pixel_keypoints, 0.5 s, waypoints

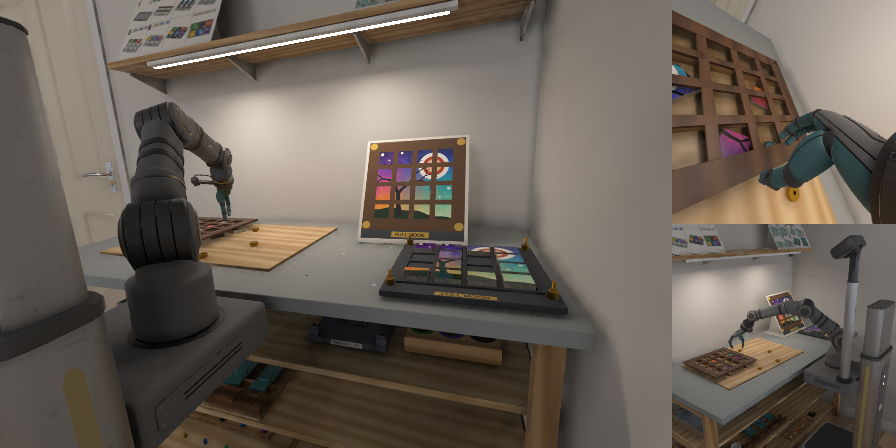R -373 -32 1125, 7 98 21, -23 -19 95, 49, tips 13 8 104, 18 70 105, 4 70 105. Base. Camera 273, -6 -97 -22

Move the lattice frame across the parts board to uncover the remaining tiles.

R376431528381486526379480530t500499500i500500500m500501500 B500499500
